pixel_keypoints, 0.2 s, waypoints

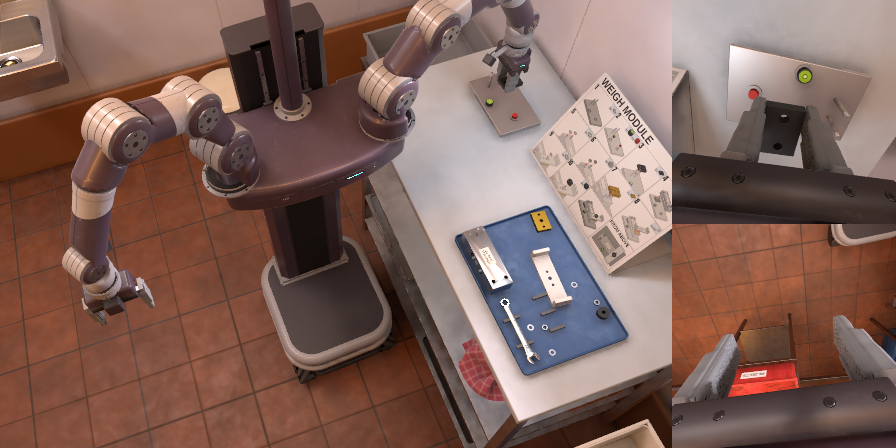R -451 183 1363, 4 50 87, 93 -34 15, 94. L 475 -398 1779, 4 51 86, -36 -80 49, 37. Base. Camera 1496, -4 -50 -87

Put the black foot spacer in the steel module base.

R271591500 L670215514658255512665272515 B500500500
